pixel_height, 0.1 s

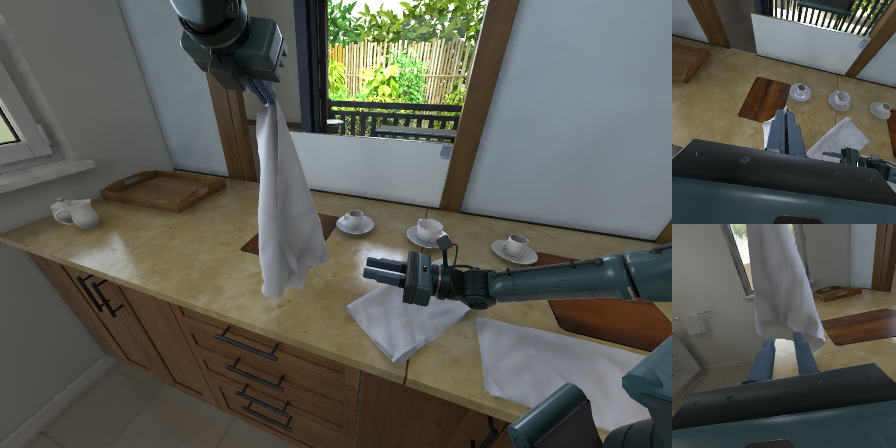R 74 362 421, -96 -1 28, 28 1 96, 27. L -111 34 458, 12 60 79, 97 11 -23, 2. Head -25 31. Camera 531, 0 52 86, 100 0 0

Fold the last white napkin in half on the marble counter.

R367267170499502499497 L265093497500500500498
